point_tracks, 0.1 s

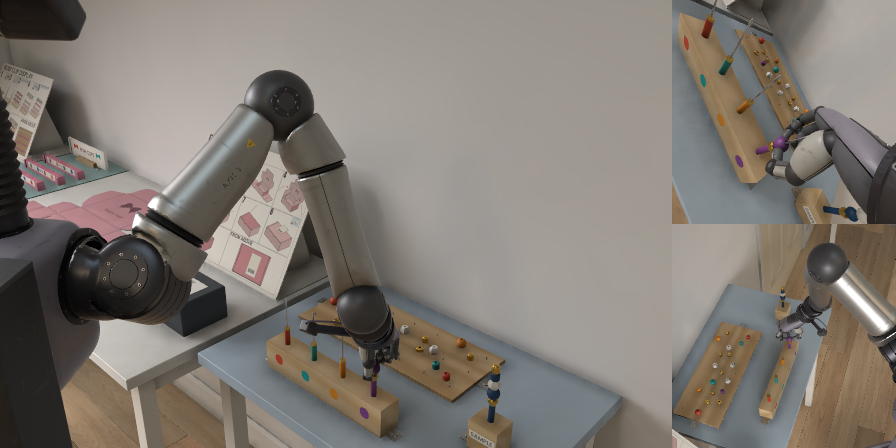R 62 236 1102, 0 91 41, 39 -38 84, 8, tips 14 24 90, 15 52 92, 6 37 59, -8 34 53. Base. Camera 764, -1 -91 -41
0: (375.9, 306.2, 1.052)
1: (371.1, 375.9, 1.090)
2: (377.0, 366.2, 1.113)
3: (0.014, 0.024, 0.090)
4: (0.015, 0.052, 0.092)
5: (0.006, 0.037, 0.059)
6: (-0.008, 0.034, 0.053)
base: (0.000, 0.000, 0.000)

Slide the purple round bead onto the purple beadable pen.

0: (375.6, 305.7, 1.051)
1: (370.6, 376.0, 1.088)
2: (377.2, 365.2, 1.113)
3: (0.014, 0.021, 0.090)
4: (0.015, 0.054, 0.092)
5: (0.005, 0.037, 0.060)
